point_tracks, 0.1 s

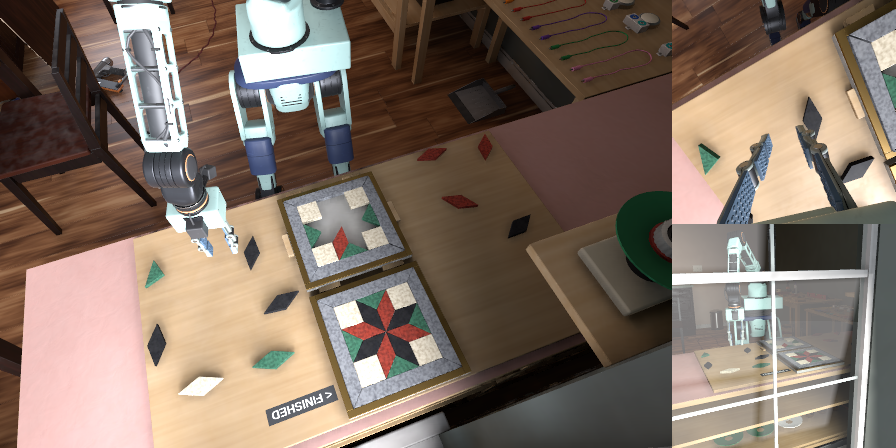R -258 50 909, 4 51 86, 99 -12 2, 44. Base. Camera 870, -4 -51 -86
0: (201.9, 217.4, 0.806)
1: (205.0, 246.9, 0.909)
2: (233.6, 243.5, 0.910)
base: (0.000, 0.000, 0.000)

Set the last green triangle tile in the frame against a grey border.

0: (173.6, 223.7, 0.801)
1: (180.0, 252.2, 0.905)
2: (208.7, 250.3, 0.904)
